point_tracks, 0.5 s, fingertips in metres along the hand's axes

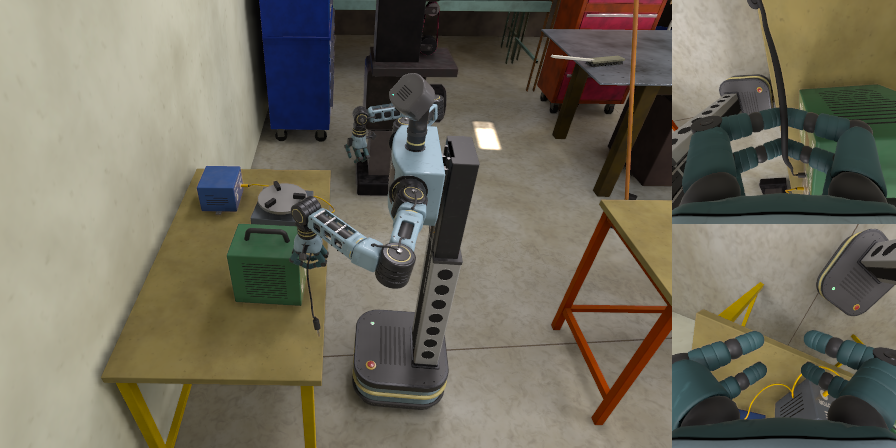R 91 -286 2122, -7 80 60, 47 56 -68, 34, tips 19 -25 109, 19 25 110, -19 25 109, -19 -26 110. L -83 133 1465, 1 78 63, -99 -9 12, 0, tips 19 4 108, 19 -5 108, -19 -5 109, -19 5 109. Base. Camera 1268, 1 -78 -63
0: (357.6, 136.4, 2.050)
1: (352.0, 157.6, 2.141)
2: (358.0, 163.1, 2.103)
3 thumb: (0.019, -0.025, 0.109)
4 index: (0.019, 0.025, 0.110)
5 middle: (-0.019, 0.025, 0.109)
6 ring: (-0.019, -0.026, 0.110)
10: (306.9, 236.4, 1.389)
11: (305.5, 264.9, 1.466)
12: (311.8, 265.6, 1.464)
13 thumb: (0.019, 0.004, 0.108)
14 index: (0.019, -0.005, 0.108)
15 middle: (-0.019, -0.005, 0.109)
16 ring: (-0.019, 0.005, 0.109)
base: (0.000, 0.000, 0.000)

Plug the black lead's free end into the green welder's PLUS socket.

0: (357.6, 136.4, 2.049)
1: (352.1, 157.6, 2.140)
2: (358.0, 163.1, 2.103)
5 middle: (-0.019, 0.026, 0.109)
10: (281.2, 266.9, 1.383)
11: (280.9, 293.3, 1.462)
12: (286.5, 295.3, 1.456)
13 thumb: (0.019, -0.006, 0.099)
14 index: (0.019, 0.010, 0.094)
15 middle: (-0.019, 0.010, 0.094)
16 ring: (-0.019, -0.010, 0.094)
